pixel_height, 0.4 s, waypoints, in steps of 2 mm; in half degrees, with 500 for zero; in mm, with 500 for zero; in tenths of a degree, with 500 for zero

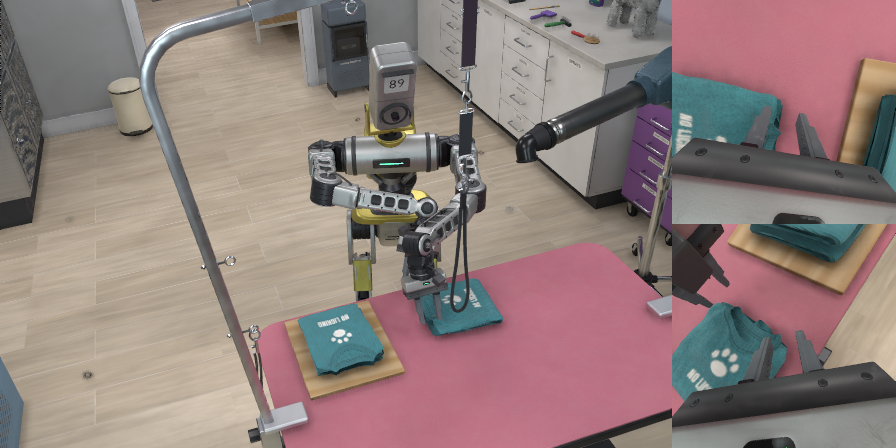R 120 1225 1461, -25 79 -56, -87 7 49, 33. L 154 1227 1311, 13 95 -29, -97 7 -22, 36. Base. Camera 2189, -4 57 82, 100 8 0

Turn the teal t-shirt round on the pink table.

R416288468500500500500 L435322468500500500500 B500500500
